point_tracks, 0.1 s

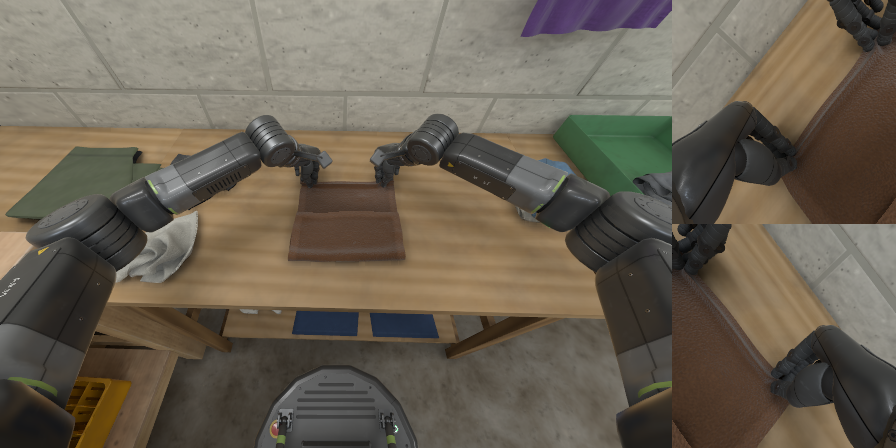R 126 -119 674, -1 57 82, -37 -76 53, 0, tips 15 37 126, 22 52 126, 3 52 126, -13 47 122, -28 49 109. L -66 -117 672, 1 57 82, -38 76 -52, 0, tips 15 -37 125, 21 -51 126, 5 -50 125, -13 -47 121, -27 -49 110. Base. Head 0 46. Camera 1272, 0 -59 -81
0: (389.4, 142.1, 0.575)
1: (382.9, 181.6, 0.668)
2: (379.4, 176.7, 0.679)
3: (0.015, 0.037, 0.126)
4: (0.022, 0.052, 0.126)
5: (0.003, 0.052, 0.126)
6: (-0.013, 0.047, 0.122)
7: (-0.028, 0.049, 0.109)
10: (305.9, 143.1, 0.573)
11: (309.0, 182.5, 0.667)
12: (312.2, 177.6, 0.677)
13: (0.015, -0.037, 0.125)
14: (0.021, -0.051, 0.126)
15: (0.005, -0.050, 0.125)
16: (-0.013, -0.047, 0.121)
17: (-0.027, -0.049, 0.110)
base: (0.000, 0.000, 0.000)
head: (0.001, 0.799)

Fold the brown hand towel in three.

0: (390.0, 142.2, 0.572)
1: (383.6, 181.8, 0.665)
2: (380.1, 176.9, 0.675)
3: (0.019, 0.071, 0.110)
4: (0.019, 0.033, 0.118)
5: (0.005, 0.043, 0.121)
6: (-0.013, 0.048, 0.122)
10: (304.9, 143.0, 0.570)
11: (308.2, 182.6, 0.663)
12: (311.4, 177.6, 0.674)
13: (0.019, -0.069, 0.110)
14: (0.019, -0.032, 0.117)
15: (0.004, -0.043, 0.121)
17: (-0.027, -0.049, 0.109)
head: (-0.002, 0.798)
